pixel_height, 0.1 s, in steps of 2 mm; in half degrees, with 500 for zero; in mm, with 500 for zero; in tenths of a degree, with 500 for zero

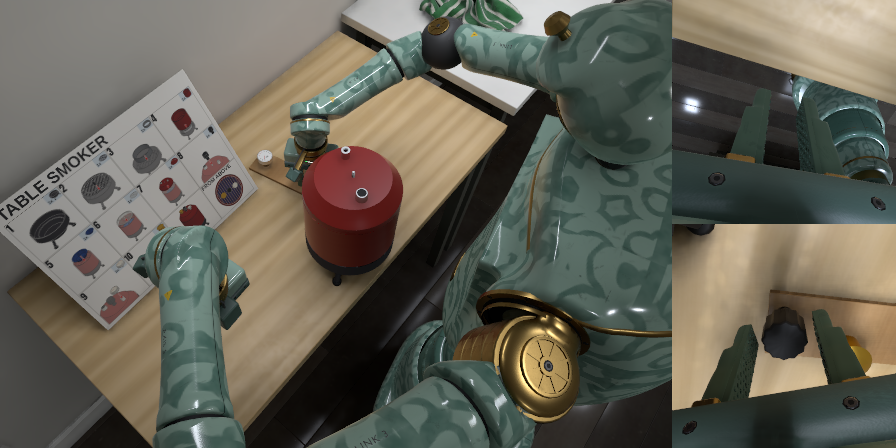R -46 969 693, -1 100 0, -99 -1 17, 44. L -166 739 266, 0 100 -1, 58 1 81, 22. Base. Camera 1812, 1 86 51, 100 -1 0

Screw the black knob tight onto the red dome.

R311181422500500500456 L220323537
